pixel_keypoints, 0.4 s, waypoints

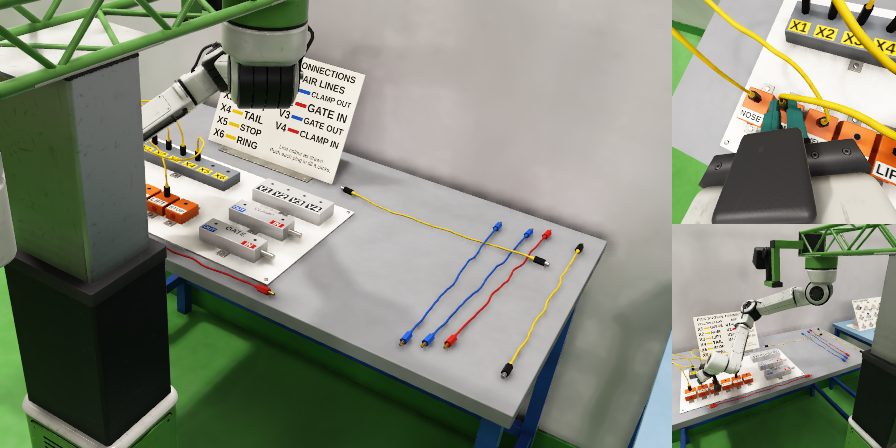R -556 -158 1847, -5 23 97, 100 8 3, 13. Base. Camera 1813, 8 -85 -53

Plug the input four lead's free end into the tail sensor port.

R264380500273403500280405500 B500500500
